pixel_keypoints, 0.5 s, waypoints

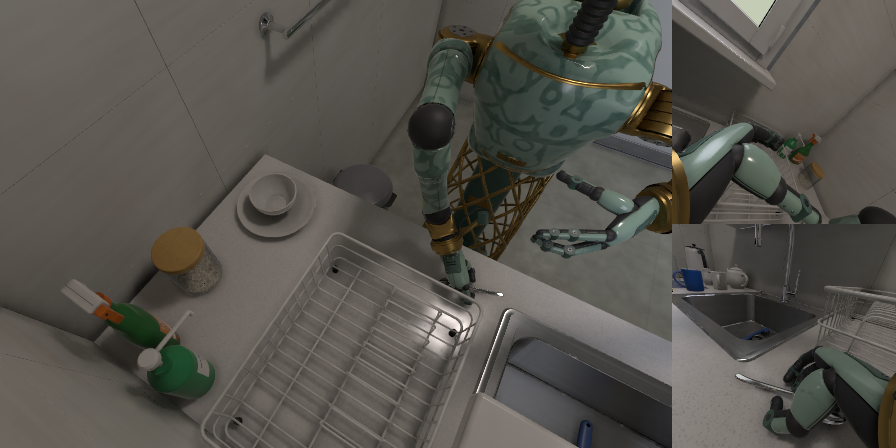R 300 143 776, 60 52 61, -21 84 -50, 13, tips 15 21 90, 14 58 91, 5 36 62. L 289 -24 470, -86 -36 37, 48 -82 32, 81, tips 13 10 103, 18 -89 104, 3 -89 105. Camera 751, -2 -52 -86

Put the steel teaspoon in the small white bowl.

R613559501635587498635603503t500505500i500495500m500500501 L823521500726428500705517500
